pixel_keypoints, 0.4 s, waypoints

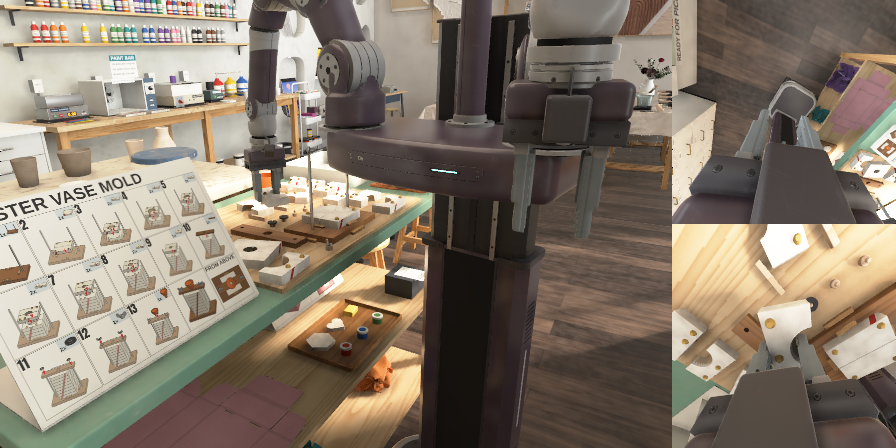R -179 -75 1246, 2 94 33, 88 -17 43, 38. L 200 -5 445, 3 94 35, -93 -10 35, 42. Base. Camera 1307, -3 -94 -34

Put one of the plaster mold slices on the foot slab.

R460381509452449522471449496 L729291500677485501749495500 B500500501
